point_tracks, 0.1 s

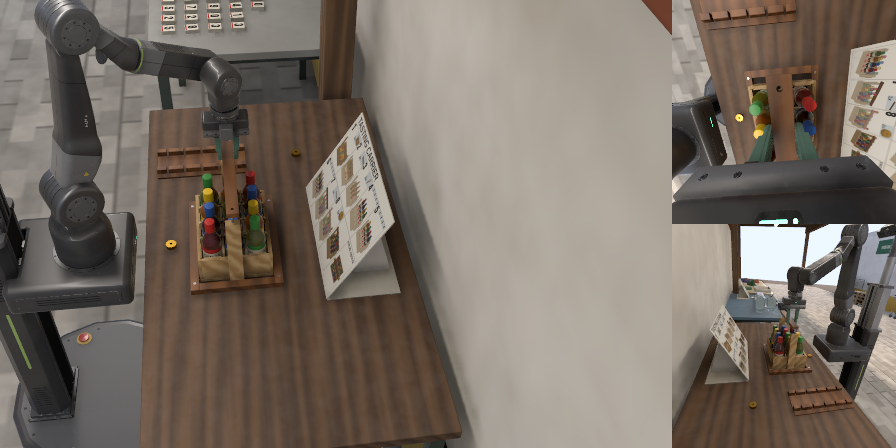R -272 -177 1909, -4 70 71, 99 -8 14, 29. Base. Camera 1500, 4 -70 -71
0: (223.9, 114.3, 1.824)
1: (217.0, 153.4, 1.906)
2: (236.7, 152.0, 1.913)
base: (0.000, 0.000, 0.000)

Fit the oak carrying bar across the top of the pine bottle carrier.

0: (223.1, 115.2, 1.825)
1: (222.1, 153.8, 1.909)
2: (230.1, 153.3, 1.912)
